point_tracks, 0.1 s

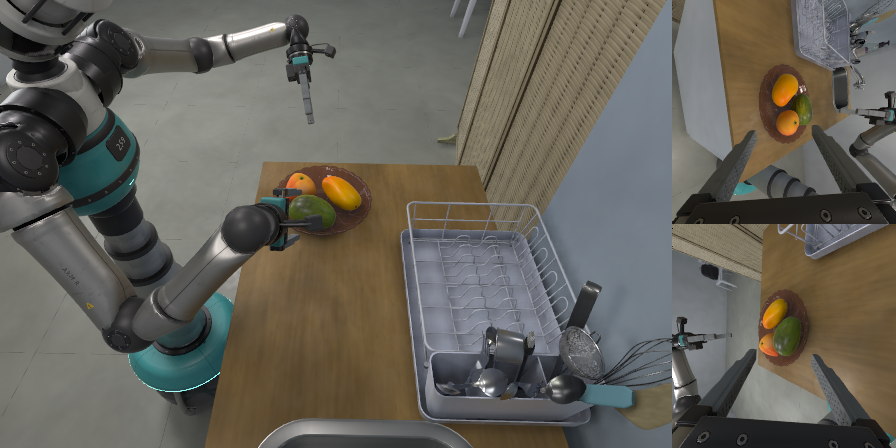R -82 -18 816, 21 -11 97, -6 99 13, 80. L -69 -286 1063, 16 99 -1, 0 -1 -100, 80. Camera 767, 1 -66 -75
0: (272.9, 220.3, 0.699)
1: (295.4, 189.1, 0.810)
2: (293.2, 238.4, 0.822)
10: (301.3, 68.6, 1.065)
11: (307.2, 108.0, 1.013)
12: (309.7, 118.9, 1.113)

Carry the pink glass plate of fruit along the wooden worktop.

0: (271.1, 217.0, 0.692)
1: (293.8, 185.8, 0.802)
2: (291.7, 235.6, 0.815)
10: (300.1, 65.3, 1.059)
11: (305.8, 104.7, 1.007)
12: (308.4, 116.0, 1.107)
